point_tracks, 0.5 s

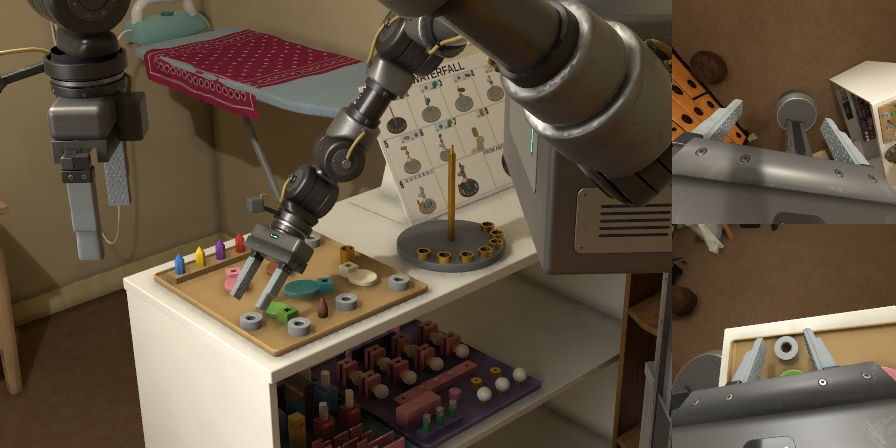R -143 123 1837, -49 85 -18, -71 -26 65, 53. L -208 -6 989, 3 91 40, 2 -40 91, 110. Camera 1688, -3 -91 -40
0: (285.1, 234.9, 1.859)
1: (264.3, 303.1, 1.813)
2: (235.4, 289.7, 1.861)
10: (88.4, 88.3, 0.940)
11: (119.1, 189.5, 1.048)
12: (88.5, 247.2, 0.929)

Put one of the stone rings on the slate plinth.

0: (287.6, 253.4, 1.871)
1: (258.7, 317.6, 1.839)
2: (245.8, 311.4, 1.860)
10: (88.2, 88.3, 0.940)
11: (118.9, 189.6, 1.048)
12: (88.4, 247.3, 0.929)
